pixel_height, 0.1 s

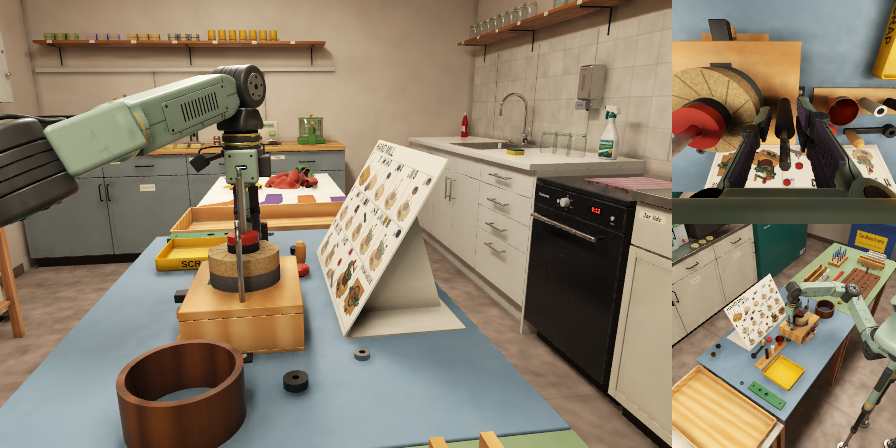R -159 211 776, 0 100 0, -13 0 99, 32. Base. Camera 337, 0 25 97, 100 1 0

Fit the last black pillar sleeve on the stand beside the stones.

R246227134 B500500500
